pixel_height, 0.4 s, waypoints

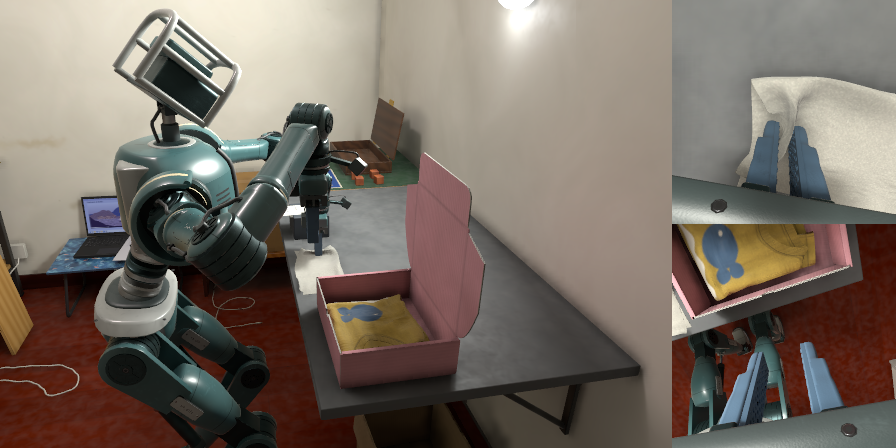R -44 396 869, -1 100 0, 10 0 -99, 30. L -51 651 1307, 1 100 -1, 11 -1 -99, 11. Base. Camera 666, 0 40 92, 100 0 0

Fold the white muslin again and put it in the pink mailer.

R311231270 L317249014500500500509
